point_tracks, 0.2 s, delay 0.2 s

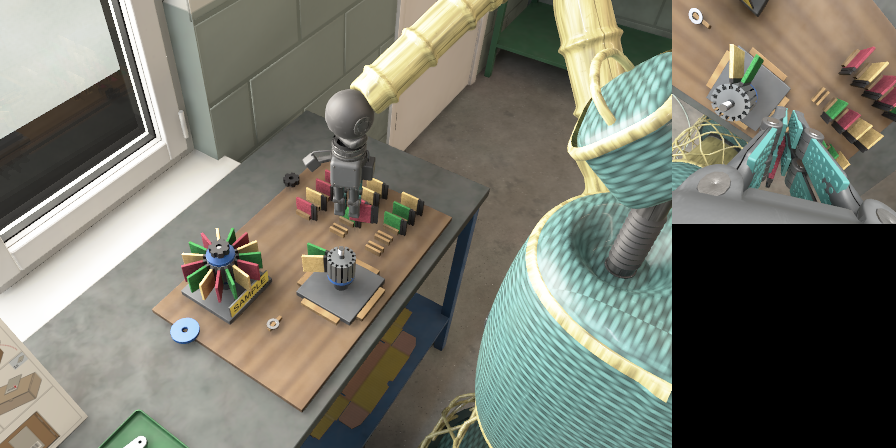R 24 -36 1223, 0 68 73, 22 -72 66, 6. Camera 1046, 0 -69 -73
0: (347.8, 161.1, 1.135)
1: (345.6, 210.0, 1.215)
2: (348.1, 201.2, 1.232)

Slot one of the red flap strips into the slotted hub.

0: (309.6, 186.5, 1.067)
1: (312.4, 235.7, 1.148)
2: (310.4, 228.2, 1.161)
